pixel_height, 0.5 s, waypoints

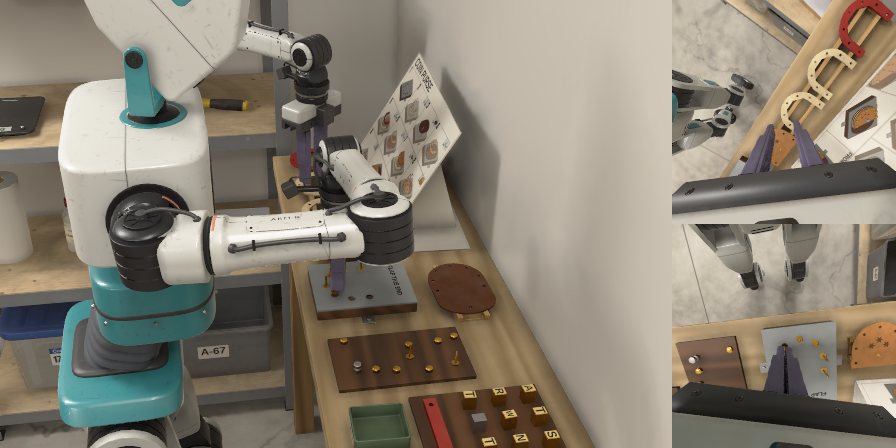R 8 902 1253, 0 100 0, 11 0 99, 3. L -45 830 1534, 0 100 0, 63 0 78, 34. Base. Camera 957, 0 53 85, 100 0 0

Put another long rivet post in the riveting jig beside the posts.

R337283050500500500497 L311172127 B500500500
